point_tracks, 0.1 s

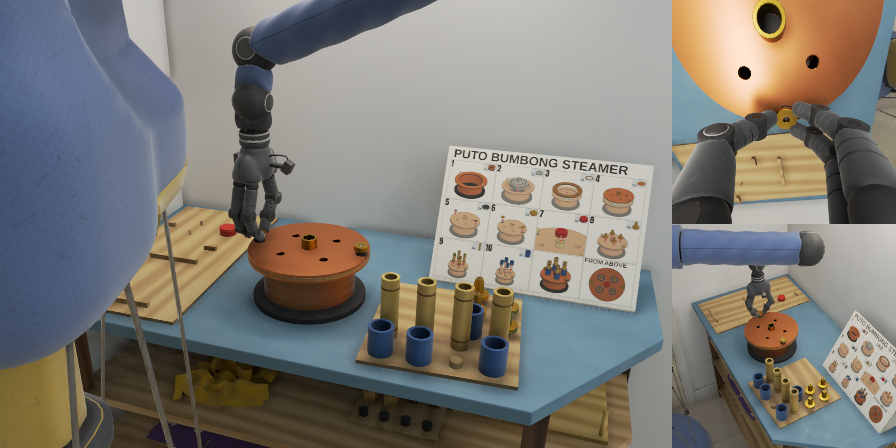R -160 6 1365, 0 92 40, -48 35 -80, 16, tips 0 -20 176, 15 20 177, -15 18 178. Base. Camera 696, 0 -92 -40
0: (255.2, 171.0, 1.317)
1: (263.1, 222.6, 1.379)
2: (253.0, 228.9, 1.350)
3: (0.000, -0.020, 0.176)
4: (0.015, 0.020, 0.177)
5: (-0.015, 0.018, 0.178)
base: (0.000, 0.000, 0.000)

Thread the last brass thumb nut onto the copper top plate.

0: (255.6, 171.7, 1.316)
1: (263.1, 225.1, 1.371)
2: (254.2, 227.8, 1.358)
3: (0.000, -0.008, 0.172)
4: (0.015, 0.010, 0.174)
5: (-0.015, 0.008, 0.174)
base: (0.000, 0.000, -0.001)
